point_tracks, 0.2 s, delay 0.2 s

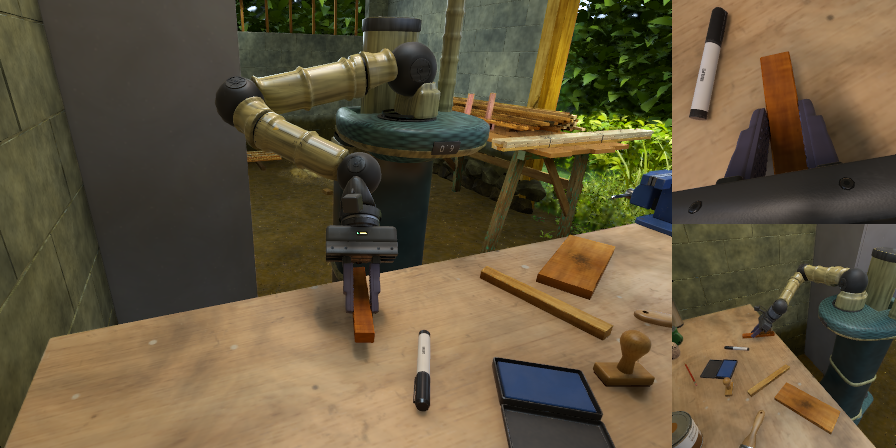R 39 122 592, 0 93 -37, -100 -2 -4, 26. Camera 386, 1 -92 -39
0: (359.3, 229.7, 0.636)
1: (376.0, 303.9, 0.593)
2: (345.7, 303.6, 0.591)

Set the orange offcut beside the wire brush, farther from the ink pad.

0: (323.2, 225.4, 0.588)
1: (342.3, 304.1, 0.548)
2: (328.2, 305.9, 0.544)
